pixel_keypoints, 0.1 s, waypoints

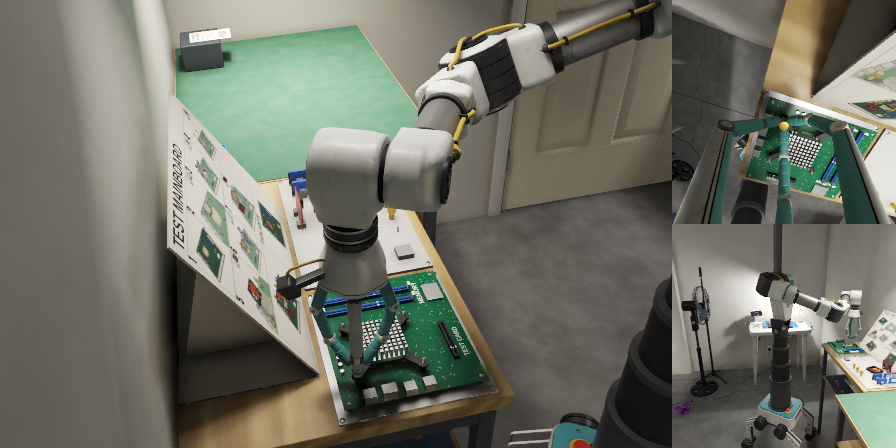R 27 176 806, 5 80 60, -1 -60 80, 10, tips 0 -12 199, 10 6 199, -10 6 199. Camera 681, -6 -80 -60

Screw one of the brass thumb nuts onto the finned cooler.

R517600500520712506520693495t500503499i496498499m504497499
